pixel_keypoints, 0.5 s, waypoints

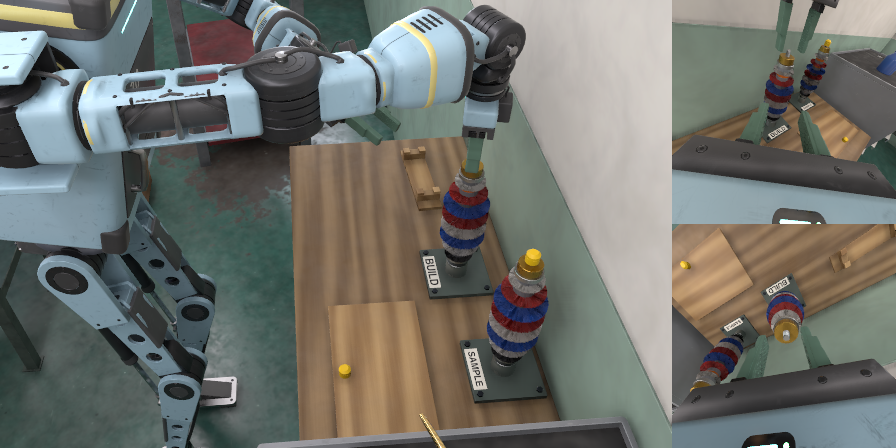R 221 -113 1073, 3 71 71, 20 -70 69, 46. L 86 -166 1180, 72 65 -23, -65 53 -54, 43. Base. Camera 971, -2 -71 -70

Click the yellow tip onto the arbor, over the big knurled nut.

R619314448605431453616392452 L498299500
